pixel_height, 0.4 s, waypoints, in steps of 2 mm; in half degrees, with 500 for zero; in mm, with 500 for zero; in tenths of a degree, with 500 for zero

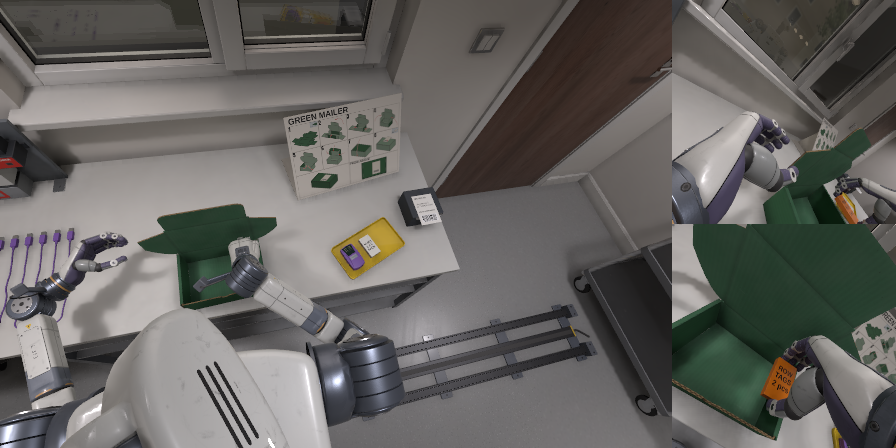R -156 919 306, 0 100 0, -32 0 95, 61, tips 15 9 124, 21 85 126, 4 85 125, -13 84 122, -27 82 109. L -462 868 315, 96 9 27, 26 11 -96, 36, tips 15 -21 124, 21 -72 125, 4 -72 125, -12 -73 122, -28 -75 109. Base. Camera 1793, 11 89 43, 99 -12 0

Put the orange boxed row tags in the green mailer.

R201273429500506501485t500511499i500494500m500496500r500498500l500500500 L119248463500500500501t500500500i500500500m500500500r500500500l500500500 B500500500
